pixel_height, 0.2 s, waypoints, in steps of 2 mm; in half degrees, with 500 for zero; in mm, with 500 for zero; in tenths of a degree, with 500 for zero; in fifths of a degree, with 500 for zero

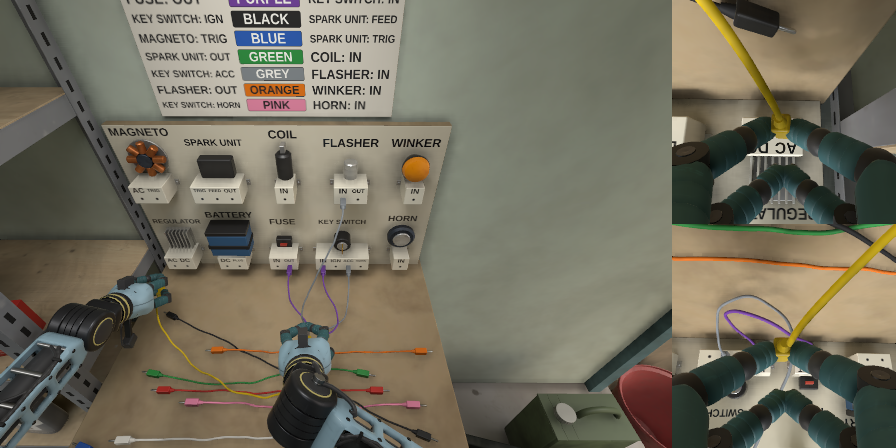R -56 564 321, -7 62 78, -100 1 -10, 4, tips 19 -11 129, 19 10 130, -19 5 130, -19 -4 130. L -411 593 466, 0 56 83, -100 0 -1, 4, tips 18 8 129, 19 -12 131, -19 -4 131, -19 4 132. Base. Head 0 41. Camera 1500, 0 66 75, 100 0 0

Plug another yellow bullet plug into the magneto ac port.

R274318469500474501496t500532478i500455457m500457455r500544452 L161282445500501500496t500466475i500548455m500546449r500454449 B500500500 E500500
